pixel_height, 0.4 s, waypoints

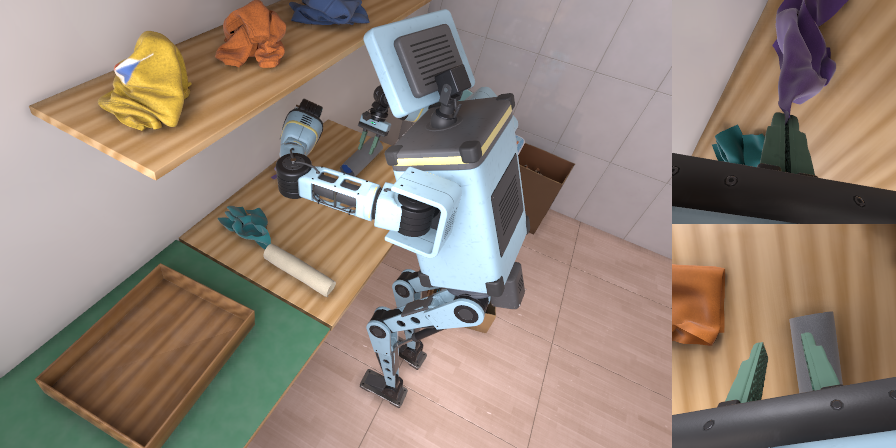R 221 1016 1472, -21 93 -31, -89 -5 46, 37. L -61 971 1322, -26 95 15, 94 29 -17, 2. Base. Camera 1149, 7 69 72, 99 -10 0

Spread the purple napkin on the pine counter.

R365148137490501504500 L292152199503502507499 B500500500
